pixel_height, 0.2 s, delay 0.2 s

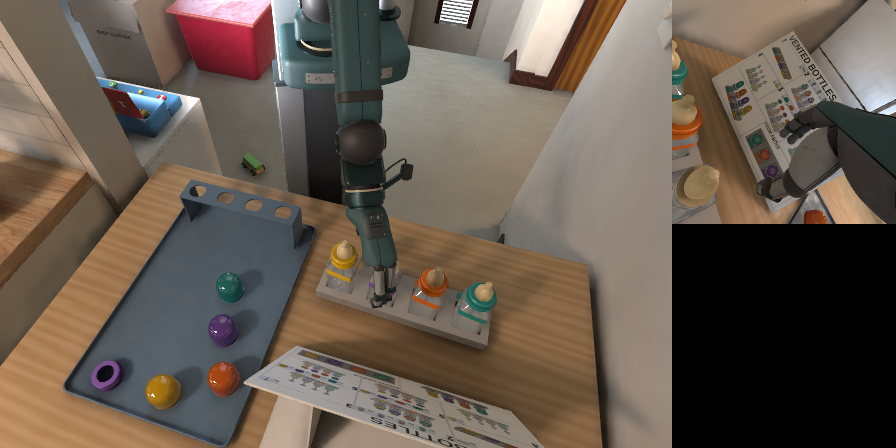R 75 618 345, -4 99 -13, 20 -12 -97, 66, tips 15 6 124, 22 87 125, 4 88 125. Base. Camera 812, 1 80 60, 100 -2 0

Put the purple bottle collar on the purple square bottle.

R313288169491501518501t500500500i500500500m500500500 B500500500
